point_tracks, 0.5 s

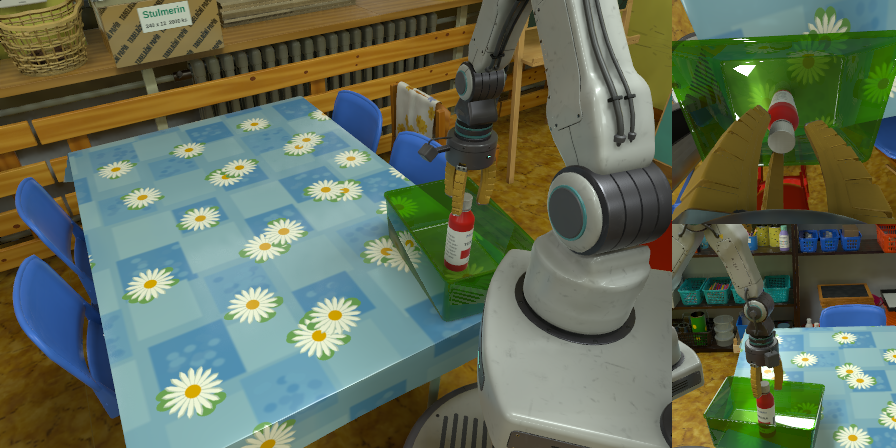R 249 -43 964, 4 80 60, -50 -50 71, 49. Camera 721, -4 -80 -60
0: (469.9, 146.1, 0.892)
1: (475.0, 209.5, 0.940)
2: (450.7, 192.8, 0.989)

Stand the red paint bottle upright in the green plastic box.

0: (470.6, 139.0, 0.884)
1: (482.5, 208.0, 0.918)
2: (445.1, 182.7, 0.993)
